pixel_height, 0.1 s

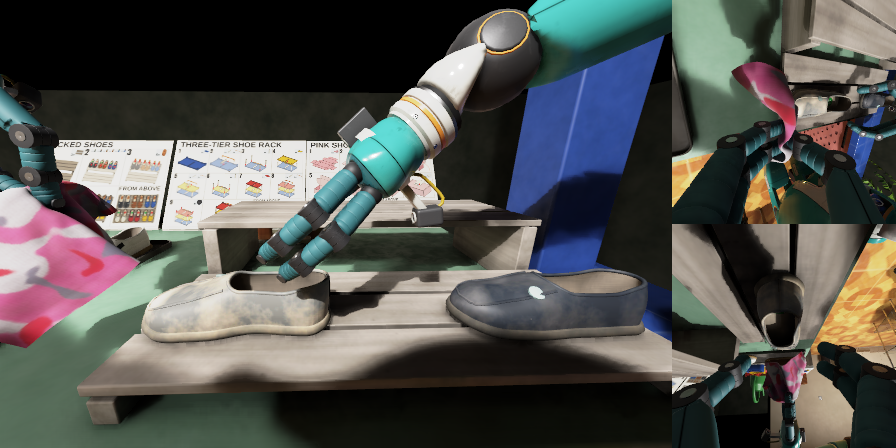R -44 78 230, -74 67 -2, 2 -1 -100, 72, tips 0 -45 146, 12 44 147, -12 44 146. L -280 33 224, 50 87 2, 87 -50 2, 0, tips 0 7 146, 12 -4 147, -12 -3 147. Base. Head 0 15. Camera 205, 0 26 97, 100 0 0

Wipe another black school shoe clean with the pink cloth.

R292239127500500500499t500500500i500500500m500500500 Lt500473484i500519490m500522488 B500500500
